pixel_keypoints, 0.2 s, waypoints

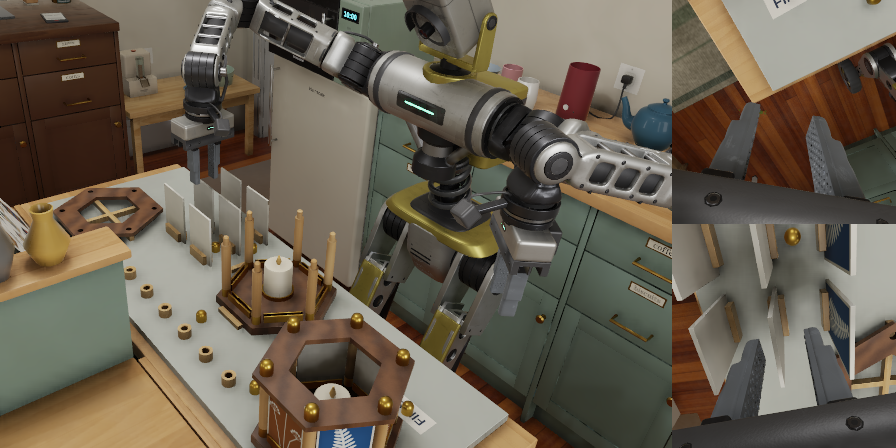R -256 -97 1243, -9 85 52, -69 32 -65, 32. L 222 95 846, -9 85 52, -2 -53 85, 38. Base. Camera 735, 8 -85 -52

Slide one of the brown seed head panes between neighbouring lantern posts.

R365337515378416513355426516 L687491500 B500500500
